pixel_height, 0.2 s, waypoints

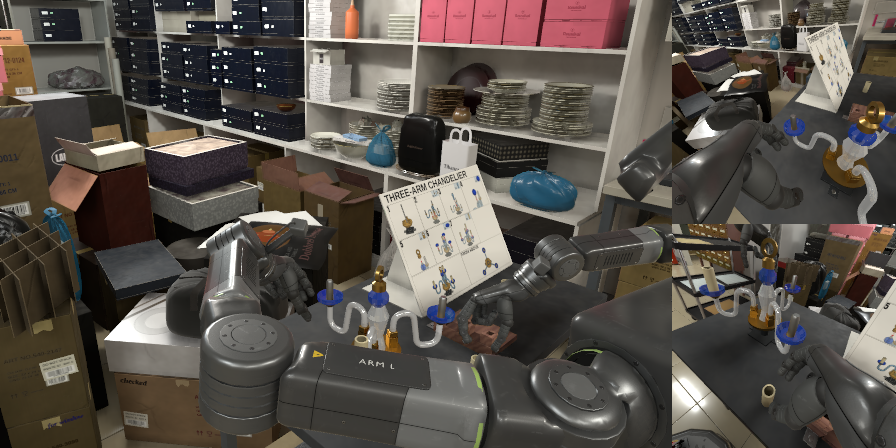R 299 584 867, -21 90 -38, -87 0 49, 40, tips 15 20 124, 23 75 125, 6 74 125, -10 40 66, -21 39 60. L -51 493 851, 50 87 3, 7 0 -100, 65, tips 15 -7 125, 24 -87 126, 7 -86 126, -10 -40 66, -22 -39 60. Base. Camera 666, 0 36 93, 100 -1 0

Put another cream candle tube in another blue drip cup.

R478350063t500500500i500500500m500500500r500500500l500500500 L305302173500500500501t500500500i500500500m500500500r500500500l500500500 B500500500
